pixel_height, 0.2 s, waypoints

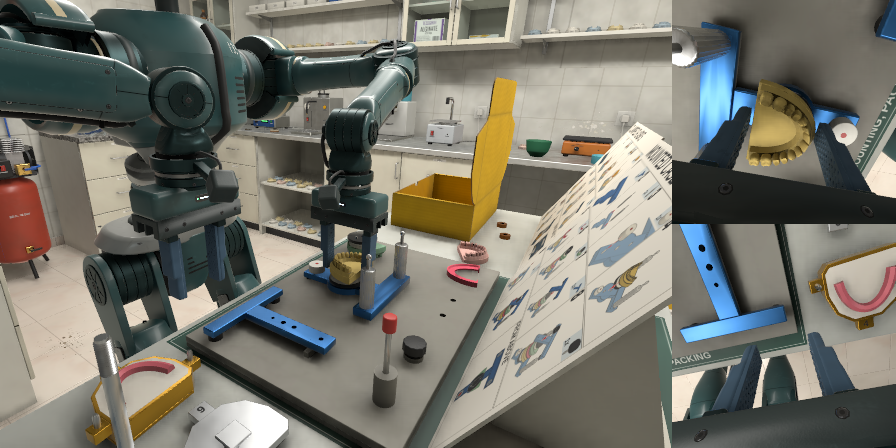R -164 219 410, 0 100 0, -55 0 -84, 45. L 23 261 544, 0 100 0, -83 0 55, 61. Base. Camera 317, 1 33 94, 100 -2 0

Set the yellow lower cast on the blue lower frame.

R197277098 L346264056500500500504 B500500500
